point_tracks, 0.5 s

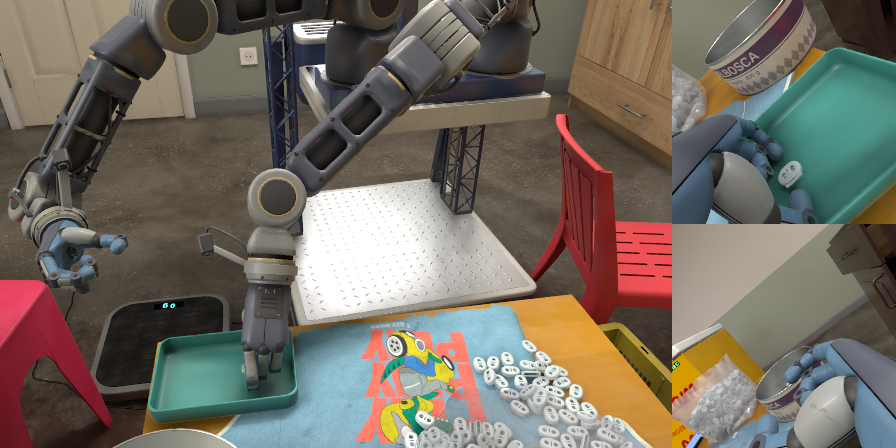R -258 44 614, 95 15 -26, -30 51 -80, 23, tips 14 15 91, 14 64 91, 5 37 62, -9 34 55. L -106 185 678, -17 85 51, -12 -53 84, 22, tips 14 -15 90, 14 -63 91, 5 -37 62, -8 -34 55. Camera 520, -1 -85 -53
0: (23.4, 244.7, 0.645)
1: (119.9, 251.4, 0.632)
2: (95.9, 272.8, 0.597)
3: (0.014, 0.015, 0.091)
4: (0.014, 0.064, 0.091)
5: (0.005, 0.037, 0.062)
6: (-0.009, 0.034, 0.055)
10: (260.0, 295.6, 0.618)
11: (251.1, 357.4, 0.696)
12: (250.6, 382.6, 0.661)
13: (0.014, -0.015, 0.090)
14: (0.014, -0.063, 0.091)
15: (0.005, -0.037, 0.062)
16: (-0.008, -0.034, 0.055)

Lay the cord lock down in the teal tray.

0: (23.4, 244.6, 0.645)
1: (120.0, 251.3, 0.632)
2: (95.8, 272.9, 0.597)
3: (0.014, 0.015, 0.090)
10: (265.9, 254.0, 0.597)
11: (256.0, 321.7, 0.677)
12: (255.8, 347.6, 0.639)
13: (0.014, -0.014, 0.090)
14: (0.013, -0.065, 0.091)
15: (0.005, -0.037, 0.063)
